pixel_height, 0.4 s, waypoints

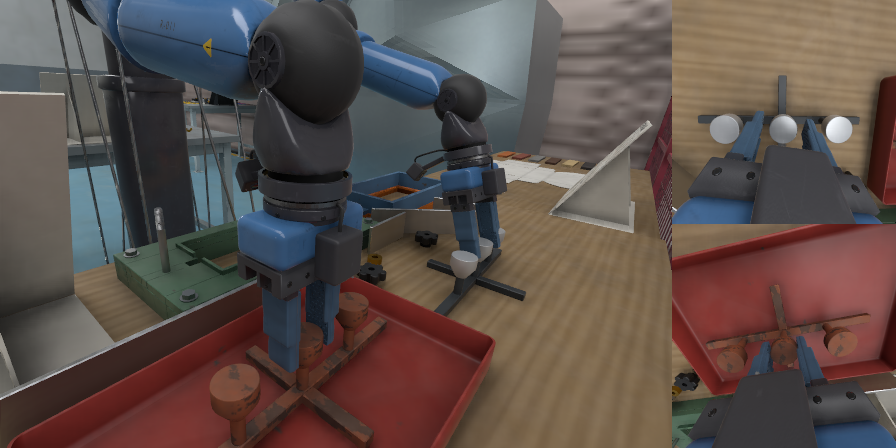R -19 209 254, 0 100 0, -63 0 -77, 35. L 238 214 497, 23 94 -25, -74 0 -67, 56. Base. Camera 279, 2 36 93, 100 -5 0

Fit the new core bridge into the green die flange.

R302335073500500500490 L479244066500500500463 B500500500
